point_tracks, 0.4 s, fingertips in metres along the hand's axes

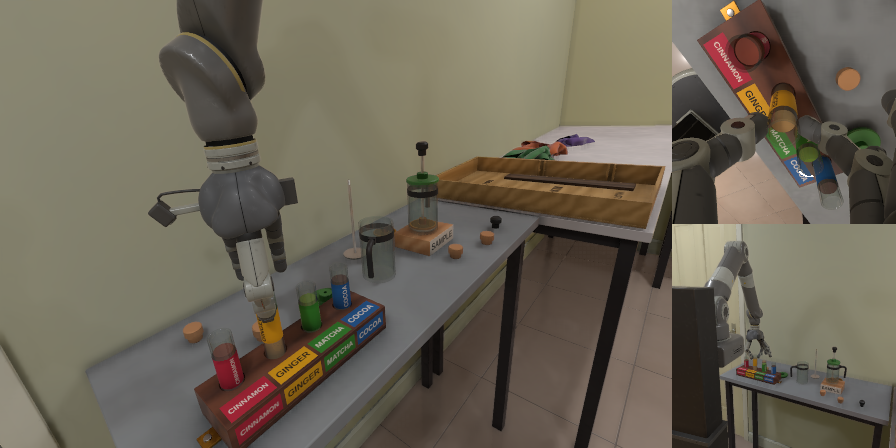R -97 96 455, 11 93 35, -25 -32 91, 24, tips 0 -26 175, 30 95 176, 0 22 178, -30 95 176. Base. Camera 382, -10 -93 -36
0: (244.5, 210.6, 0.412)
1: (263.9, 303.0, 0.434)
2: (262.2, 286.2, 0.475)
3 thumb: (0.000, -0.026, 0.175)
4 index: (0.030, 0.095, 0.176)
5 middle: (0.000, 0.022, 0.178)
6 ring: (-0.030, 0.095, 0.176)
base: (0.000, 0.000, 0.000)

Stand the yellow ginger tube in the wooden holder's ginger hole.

0: (246.2, 218.4, 0.416)
1: (264.9, 306.4, 0.445)
2: (263.7, 295.0, 0.472)
3 thumb: (0.000, -0.015, 0.172)
5 middle: (0.000, 0.005, 0.173)
